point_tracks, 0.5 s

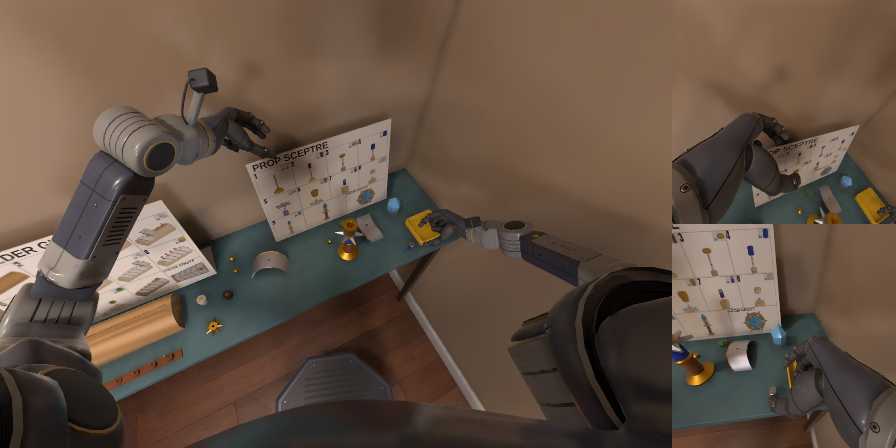R 263 28 785, -61 46 65, -4 -83 55, 32, tips 15 14 125, 15 79 126, 6 44 74, -10 40 66, -21 39 59. L -142 -166 536, 66 17 74, 36 78 -50, 54, tips 15 -12 124, 24 -81 126, 6 -82 125, -10 -40 66, -21 -39 59. Base. Camera 1573, 0 -53 -85
0: (461.0, 213.1, 0.707)
1: (425.8, 240.3, 0.770)
2: (421.9, 225.2, 0.799)
3: (0.015, 0.014, 0.125)
4: (0.015, 0.079, 0.126)
5: (0.006, 0.044, 0.074)
6: (-0.010, 0.040, 0.066)
7: (-0.021, 0.039, 0.059)
10: (204.1, 112.9, 0.447)
11: (269.0, 153.0, 0.517)
12: (260.5, 129.9, 0.554)
13: (0.015, -0.012, 0.124)
14: (0.024, -0.081, 0.126)
15: (0.006, -0.082, 0.125)
16: (-0.010, -0.040, 0.066)
17: (-0.021, -0.039, 0.059)
base: (0.000, 0.000, 0.000)

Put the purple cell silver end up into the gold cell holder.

0: (448.5, 223.7, 0.746)
1: (415.5, 246.7, 0.814)
2: (412.9, 235.2, 0.836)
3: (0.015, 0.021, 0.124)
4: (0.015, 0.069, 0.125)
6: (-0.010, 0.040, 0.065)
10: (204.2, 112.9, 0.447)
11: (269.1, 153.1, 0.517)
12: (260.6, 129.8, 0.555)
14: (0.024, -0.081, 0.125)
17: (-0.020, -0.038, 0.059)
